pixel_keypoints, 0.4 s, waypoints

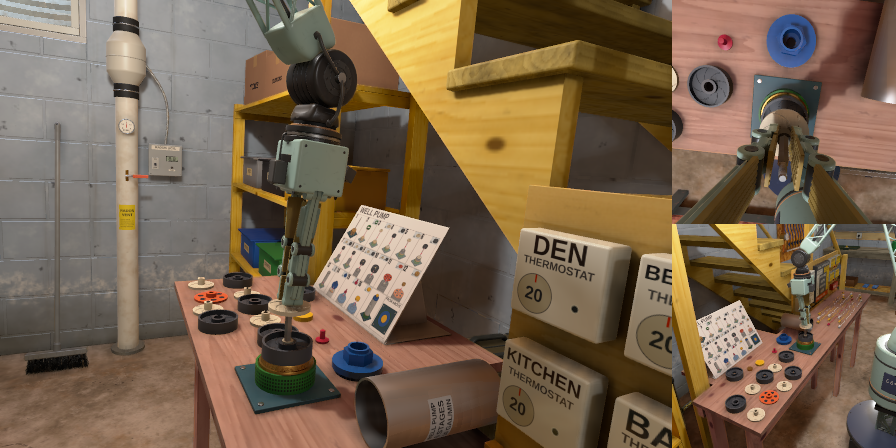R -74 107 706, -15 98 11, 40 16 -90, 16. Camera 386, 7 -99 -15

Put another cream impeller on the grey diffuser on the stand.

R463536510447630525458650496
